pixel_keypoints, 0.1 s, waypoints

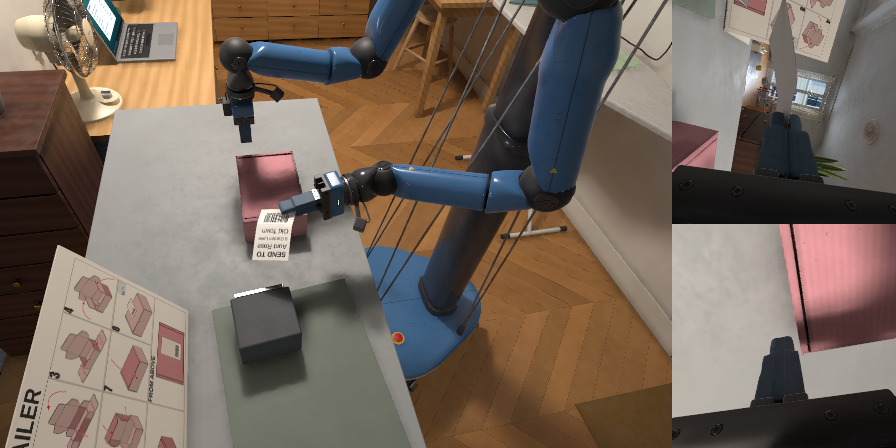R -235 -226 1107, -7 65 76, 21 75 -63, 0. L -104 -30 880, -93 31 -20, -2 -60 -80, 4. Base. Camera 833, 7 -65 -76

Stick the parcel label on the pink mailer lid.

R405309499 L512442506456445538457454531 B500500500
